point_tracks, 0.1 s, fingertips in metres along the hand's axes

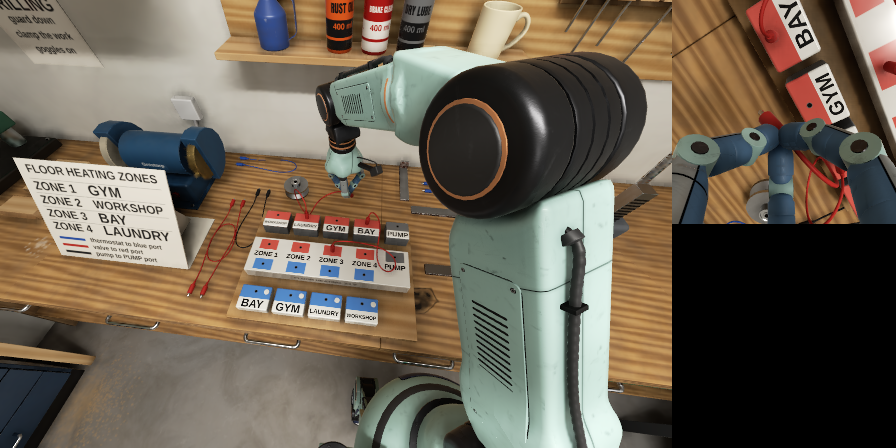R 28 -93 661, 8 56 82, -91 39 -17, 2, tips 0 -12 146, 9 -1 143, -6 1 141. Base. Camera 675, 0 -58 -82
0: (342.5, 155.2, 0.562)
1: (348.6, 188.2, 0.663)
2: (341.4, 191.1, 0.659)
3 thumb: (0.000, -0.012, 0.146)
4 index: (0.009, -0.001, 0.143)
5 middle: (-0.006, 0.001, 0.141)
base: (0.000, 0.000, 0.000)

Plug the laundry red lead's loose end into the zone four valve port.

0: (362.7, 158.4, 0.536)
1: (356.7, 196.4, 0.630)
2: (349.0, 197.1, 0.625)
3 thumb: (0.000, -0.009, 0.145)
4 index: (-0.007, -0.002, 0.135)
5 middle: (0.010, -0.005, 0.129)
